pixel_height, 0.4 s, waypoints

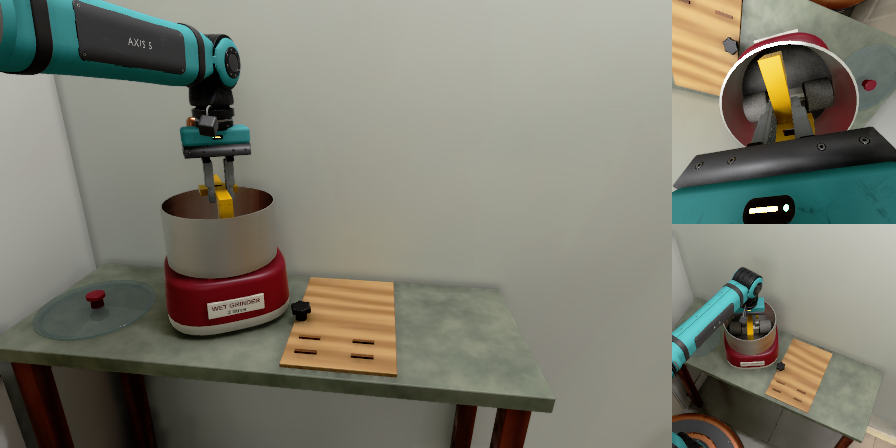R -208 214 708, 0 100 -1, -92 0 -39, 21. Camera 460, 0 35 93, 100 -1 0

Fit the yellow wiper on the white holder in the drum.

R222214206500500500492
